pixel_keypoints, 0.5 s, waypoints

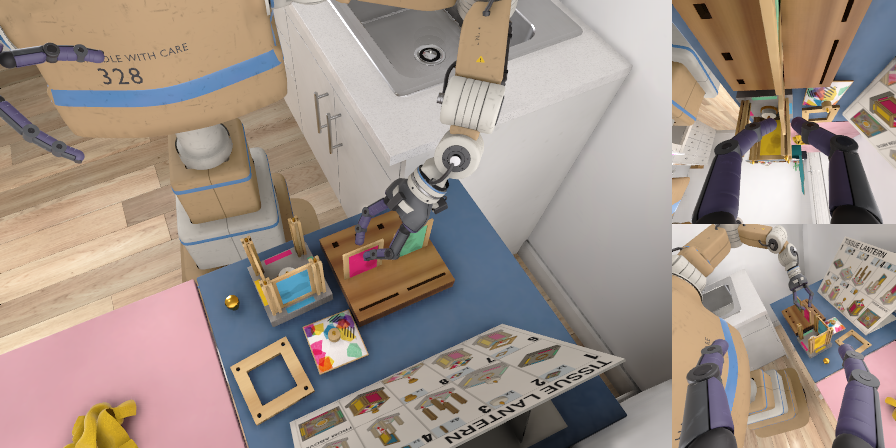R -332 -158 630, 84 19 51, -3 95 -30, 126, tips 0 -74 146, 0 74 147. L 52 39 844, -56 62 55, 39 78 -48, 16, tips 0 17 146, 0 -16 147. Base. Camera 872, -4 -52 -85

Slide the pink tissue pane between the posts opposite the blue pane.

R141272500258249500237394500 L572467505532541508525524501t500494500i500505500 B500500500
